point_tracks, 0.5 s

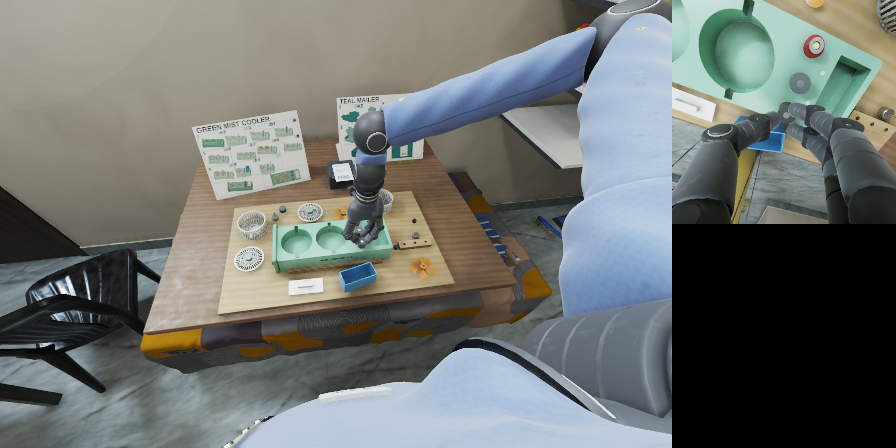R 82 42 821, 0 64 77, 90 -34 28, 9, tips 0 -16 177, 15 15 178, -15 15 178. Base. Head -18 50. Camera 1594, 0 -64 -77
0: (363.8, 210.6, 0.729)
1: (356.7, 237.8, 0.817)
2: (364.5, 234.6, 0.825)
3: (0.000, -0.016, 0.177)
4: (0.015, 0.015, 0.178)
5: (-0.015, 0.015, 0.178)
base: (0.000, 0.000, 0.000)
head: (-0.307, 0.867)

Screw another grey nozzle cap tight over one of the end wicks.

0: (363.5, 212.0, 0.736)
1: (355.9, 237.2, 0.828)
2: (364.8, 237.3, 0.828)
5: (-0.015, 0.014, 0.178)
head: (-0.309, 0.867)
